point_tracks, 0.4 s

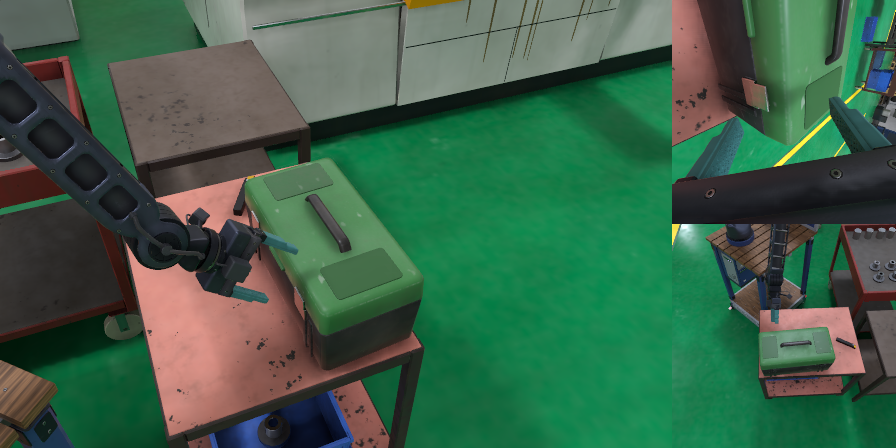R -103 83 1002, 71 30 64, 52 -84 -18, 90. Camera 1579, 2 -73 -69
0: (214.6, 253.1, 0.925)
1: (257.9, 298.3, 1.012)
2: (290.3, 244.9, 0.992)

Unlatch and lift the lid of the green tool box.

0: (192.0, 257.7, 1.010)
1: (249.2, 279.0, 1.101)
2: (264.3, 231.6, 1.047)
